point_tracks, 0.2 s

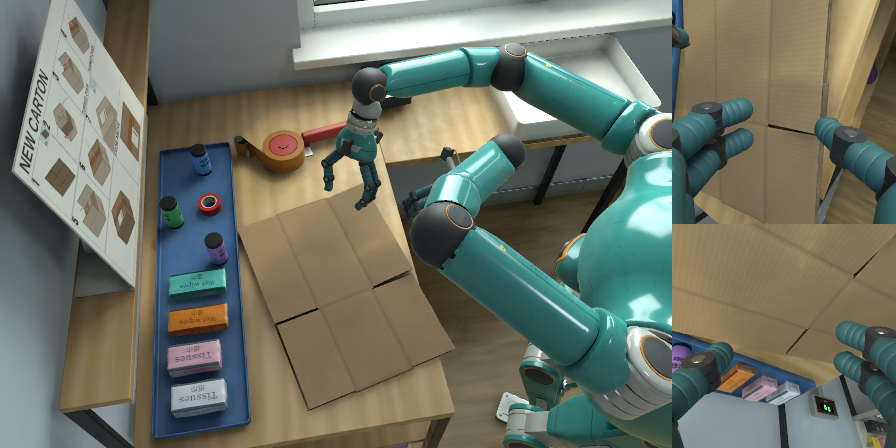R 20 -65 1219, -19 84 50, 80 43 -42, 69, tips 0 -44 145, 12 43 147, -12 43 146. L 178 -25 1203, -54 43 73, 81 2 59, 42, tips 0 30 145, 12 -29 146, -12 -29 146. Base. Camera 1144, -2 -58 -81
0: (356.5, 140.4, 1.158)
1: (328.0, 183.7, 1.237)
2: (361.9, 200.9, 1.200)
3: (0.000, -0.044, 0.145)
4: (0.012, 0.043, 0.147)
5: (-0.012, 0.043, 0.146)
10: (460.0, 183.3, 1.116)
11: (430.7, 211.5, 1.221)
12: (409.4, 210.5, 1.185)
13: (0.000, 0.030, 0.145)
14: (0.012, -0.029, 0.146)
15: (-0.012, -0.029, 0.146)
base: (0.000, 0.000, 0.000)

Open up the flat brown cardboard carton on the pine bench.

0: (349.3, 163.2, 1.176)
1: (321.3, 204.3, 1.255)
2: (354.7, 222.1, 1.218)
10: (449.2, 191.6, 1.152)
11: (423.8, 217.3, 1.259)
12: (402.3, 217.7, 1.225)
14: (0.012, -0.029, 0.147)
15: (-0.012, -0.029, 0.147)
